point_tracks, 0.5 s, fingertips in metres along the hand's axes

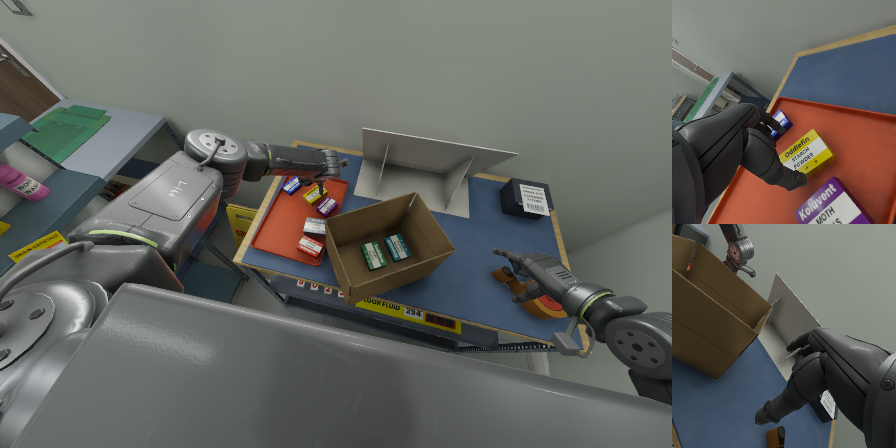R 351 104 472, -6 27 96, -22 -94 25, 61, tips 12 -11 103, 13 89 103, 5 37 62, -8 34 55, -18 33 50. L -78 -132 808, 2 52 85, 69 61 -39, 42, tips 12 -2 105, 13 -76 106, 5 -36 62, -8 -34 56, -18 -33 50. Base. Head 12 60. Camera 1556, 0 -50 -87
0: (565.1, 269.4, 0.357)
1: (513.4, 293.6, 0.462)
2: (497.4, 254.2, 0.482)
3 thumb: (0.012, -0.011, 0.103)
4 index: (0.013, 0.089, 0.103)
5 middle: (0.005, 0.037, 0.062)
6 ring: (-0.008, 0.034, 0.055)
7 little: (-0.018, 0.033, 0.050)
10: (309.0, 159.8, 0.706)
11: (318.8, 190.4, 0.796)
12: (307.4, 180.9, 0.820)
13 thumb: (0.012, -0.002, 0.105)
14 index: (0.013, -0.076, 0.106)
15 middle: (0.005, -0.036, 0.062)
16 ring: (-0.008, -0.034, 0.056)
17 little: (-0.018, -0.033, 0.050)
base: (0.000, 0.000, 0.000)
head: (0.203, 1.047)

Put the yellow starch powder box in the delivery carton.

3 thumb: (0.013, -0.012, 0.103)
4 index: (0.013, 0.089, 0.104)
10: (310.4, 169.4, 0.742)
11: (318.9, 197.1, 0.833)
12: (309.3, 188.8, 0.855)
13 thumb: (0.012, -0.008, 0.105)
14 index: (0.013, -0.072, 0.106)
15 middle: (0.005, -0.036, 0.063)
17 little: (-0.018, -0.033, 0.051)
head: (0.201, 1.047)
